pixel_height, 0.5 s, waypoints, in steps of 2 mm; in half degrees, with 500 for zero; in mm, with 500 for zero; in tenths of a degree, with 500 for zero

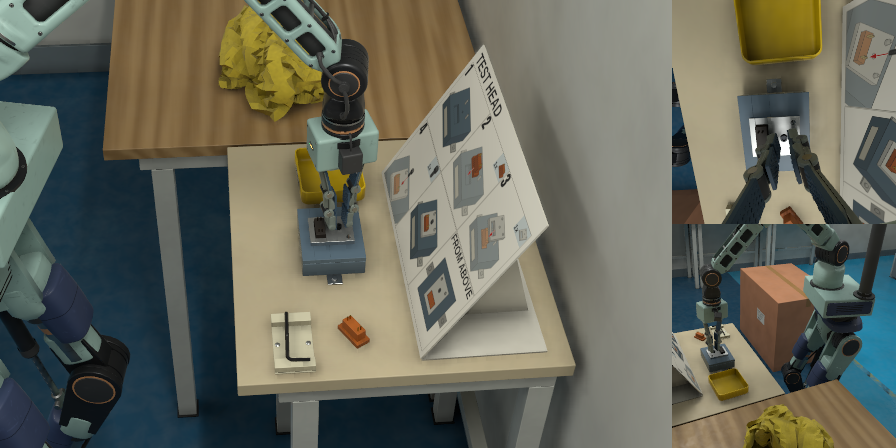R 37 1208 1295, 0 100 0, 95 0 30, 14. Base. Camera 2082, 2 69 73, 100 -3 0

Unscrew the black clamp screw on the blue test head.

R338215436500637500499 B500500500
